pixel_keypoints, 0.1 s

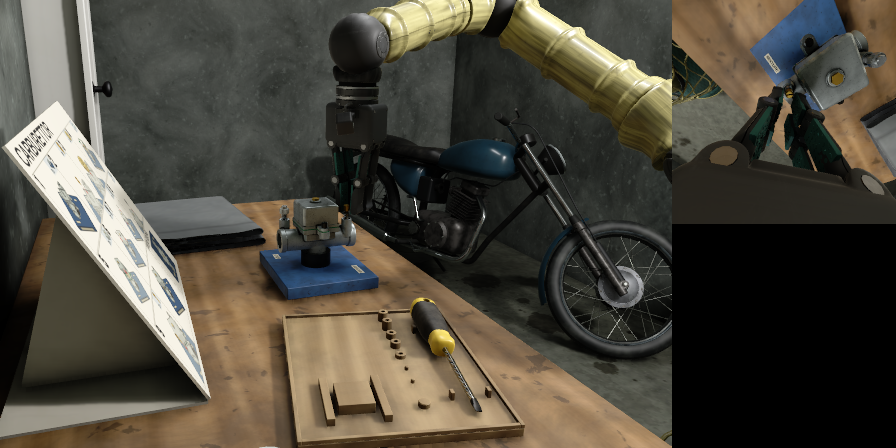R 28 -39 930, -2 96 28, -85 -16 51, 14. Camera 1164, 1 -96 -28

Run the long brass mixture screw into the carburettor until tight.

R524346490525465492518461491
